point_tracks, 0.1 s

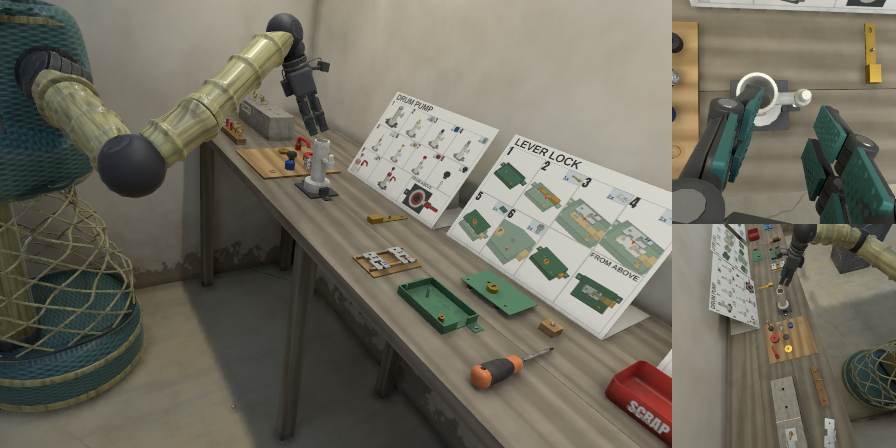R -54 -265 1144, 29 80 53, 23 48 -85, 45. Camera 1348, 13 -88 -45
0: (299.3, 78.1, 1.080)
1: (312.1, 119.1, 1.172)
2: (316.8, 126.1, 1.117)

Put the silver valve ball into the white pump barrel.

0: (287.3, 80.1, 1.044)
1: (302.8, 122.5, 1.133)
2: (306.0, 129.7, 1.077)
